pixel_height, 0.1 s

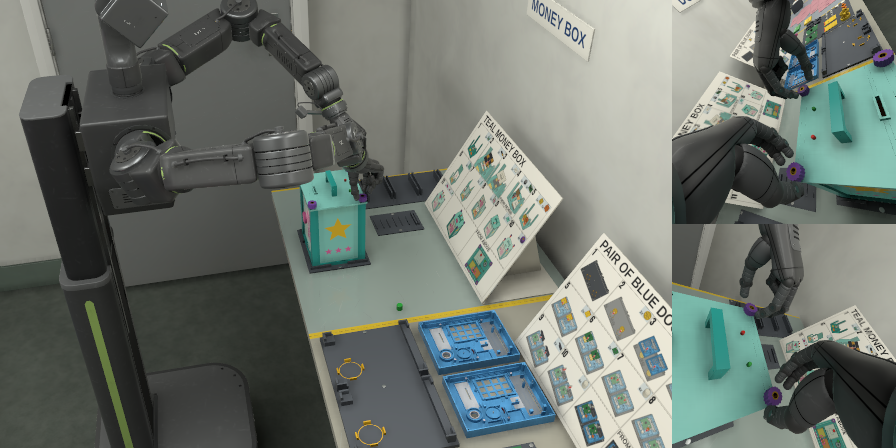R 44 894 1393, -1 100 -2, 58 2 81, 27, tips 13 19 104, 19 58 105, 5 60 105, -8 34 53, -18 33 47. L 14 893 1530, 0 100 1, -75 -1 66, 28, tips 12 -19 105, 20 -60 106, 5 -59 106, -8 -33 52, -18 -33 46. Base. Camera 1092, -1 58 82, 100 2 0

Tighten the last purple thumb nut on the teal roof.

R362194189502471500494t500506500i500496500m501495500r499500503l501500503 L348164190498470499493t500492500i499506500m500506500r499499504l500500504 B500500500
